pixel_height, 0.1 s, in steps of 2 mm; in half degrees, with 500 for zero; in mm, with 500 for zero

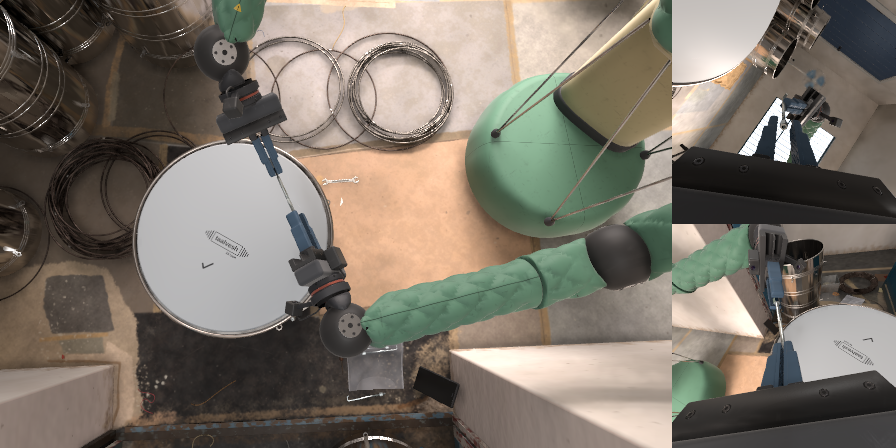R -108 787 226, 35 53 -77, -91 0 -42, 2. L -64 780 129, -41 16 90, -38 -92 0, 18. Camera 1534, 1 99 15, 100 -1 0

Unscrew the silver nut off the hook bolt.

R273167373500500500498 L297219377484506534488
